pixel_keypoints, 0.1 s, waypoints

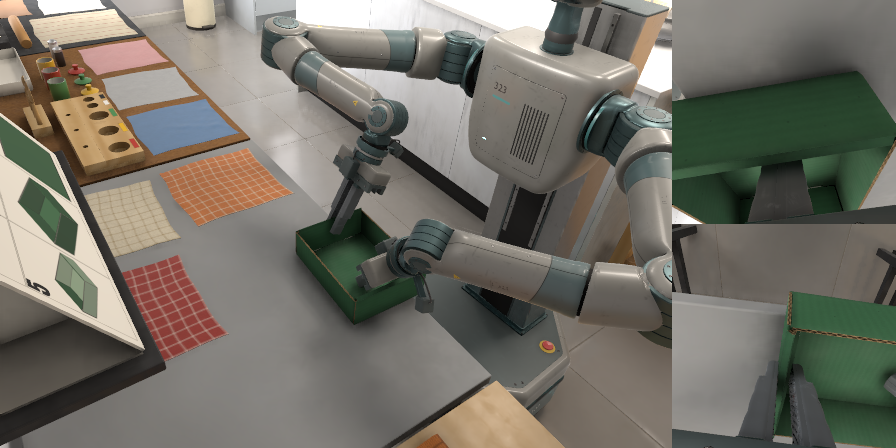R -4 3 1129, -41 83 38, 53 55 -65, 13. L 56 113 1045, -36 30 88, -85 29 -44, 0. Base. Camera 1549, 4 -77 -64

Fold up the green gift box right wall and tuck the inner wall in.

R519433502493498501499508505 L552564504521589502531581505 B500500500
